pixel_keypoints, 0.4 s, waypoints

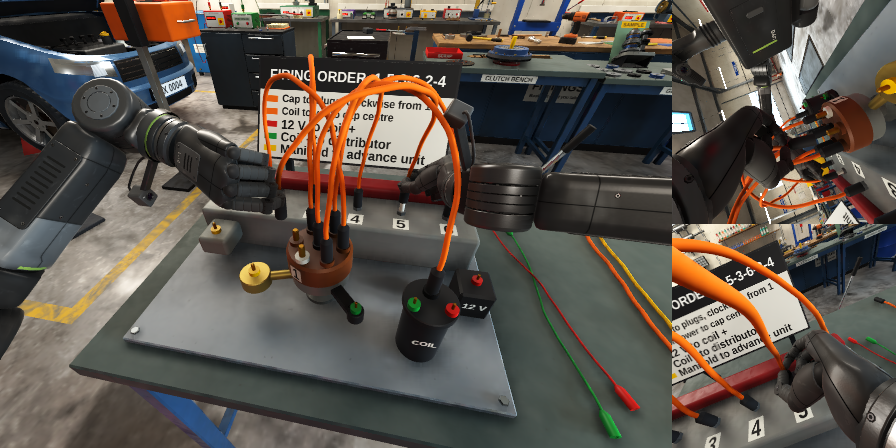R 128 -78 524, -62 8 78, 67 -48 57, 0, tips 18 37 106, 19 54 108, 7 45 63, -10 43 55, -22 42 50. L -71 -46 388, 85 7 52, -38 -59 71, 0, tips 18 -37 107, 19 -53 109, 6 -45 62, -10 -43 56, -22 -42 51. Base. Head 0 30. Camera 447, 0 -77 -64

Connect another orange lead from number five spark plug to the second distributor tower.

R629418511563445505570436511t501514492i503487491m500501499r500500500l500500500 L351429499t501486492i503514490m500500500r500500499l500500500 B500500500 E499501
